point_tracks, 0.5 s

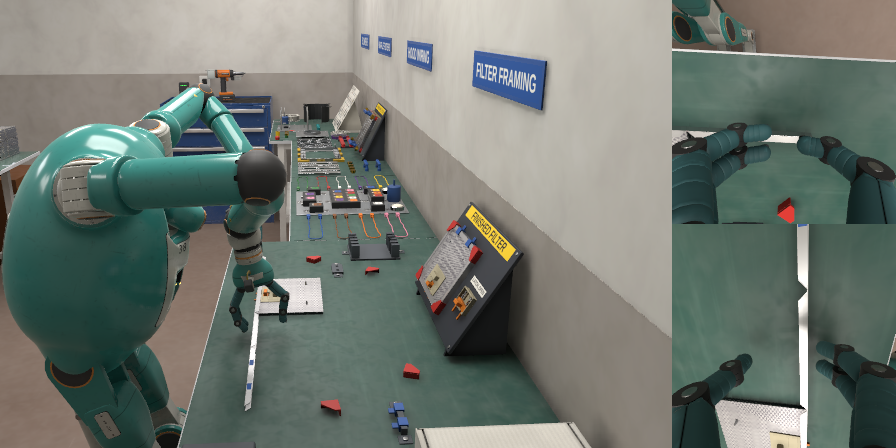R -164 215 1420, 16 94 31, -98 18 -1, 70, tips 0 -44 146, 12 43 147, -12 43 147. L -232 77 1843, 0 95 30, -6 -30 95, 24, tips 0 21 130, 12 -20 130, -12 -20 130. Base. Camera 676, 0 -95 -30
0: (251.3, 270.0, 1.382)
1: (281.9, 315.2, 1.420)
2: (242.4, 322.3, 1.419)
3: (0.000, -0.044, 0.146)
4: (0.012, 0.043, 0.147)
5: (-0.012, 0.043, 0.147)
10: (254.2, 210.0, 1.807)
11: (256.1, 247.0, 1.864)
12: (255.1, 252.1, 1.822)
13: (0.000, 0.021, 0.130)
14: (0.012, -0.020, 0.130)
15: (-0.012, -0.020, 0.130)
base: (0.000, 0.000, 0.000)

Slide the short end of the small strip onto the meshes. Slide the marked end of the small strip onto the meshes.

0: (245.8, 292.3, 1.272)
1: (279.9, 340.1, 1.310)
2: (237.3, 348.6, 1.309)
4: (0.012, 0.042, 0.147)
10: (251.1, 219.8, 1.815)
11: (253.2, 256.2, 1.872)
12: (251.9, 261.6, 1.830)
